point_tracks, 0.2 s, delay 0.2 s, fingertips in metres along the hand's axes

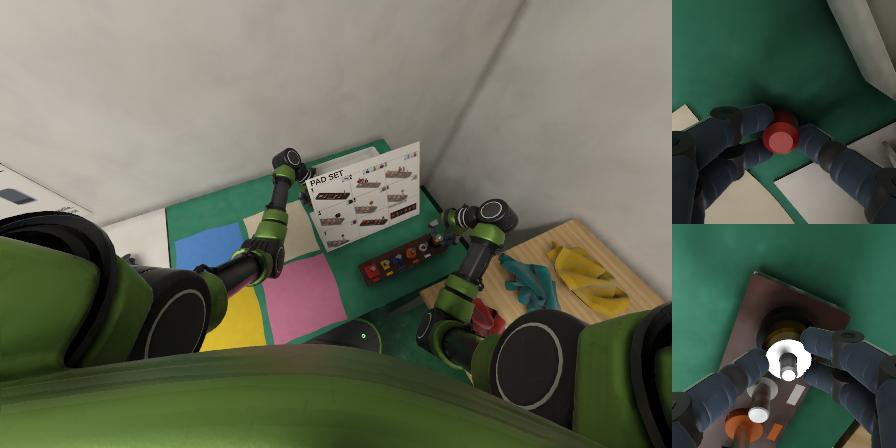R 376 47 816, 0 47 88, 80 53 -29, 19, tips 0 -17 145, 12 19 147, -12 18 146. L -98 -92 950, 0 47 88, 97 20 -11, 12, tips 0 16 145, 12 -15 146, -12 -13 146. Base. Head 8 62. Camera 1615, 0 -47 -88
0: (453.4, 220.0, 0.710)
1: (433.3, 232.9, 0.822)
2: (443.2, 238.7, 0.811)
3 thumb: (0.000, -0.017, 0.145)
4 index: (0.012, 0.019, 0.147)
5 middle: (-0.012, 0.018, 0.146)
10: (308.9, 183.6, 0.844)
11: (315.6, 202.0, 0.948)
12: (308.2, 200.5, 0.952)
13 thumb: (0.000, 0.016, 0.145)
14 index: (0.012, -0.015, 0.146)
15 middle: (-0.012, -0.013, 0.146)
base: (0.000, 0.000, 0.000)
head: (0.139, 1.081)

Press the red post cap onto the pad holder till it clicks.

0: (453.5, 220.0, 0.710)
1: (434.6, 233.7, 0.820)
2: (441.9, 238.0, 0.812)
3 thumb: (0.000, -0.013, 0.144)
4 index: (0.012, 0.016, 0.146)
5 middle: (-0.012, 0.015, 0.145)
10: (308.9, 183.7, 0.843)
11: (314.2, 201.7, 0.948)
12: (309.6, 200.8, 0.951)
13 thumb: (0.000, 0.006, 0.141)
14 index: (0.012, -0.008, 0.144)
15 middle: (-0.012, -0.005, 0.143)
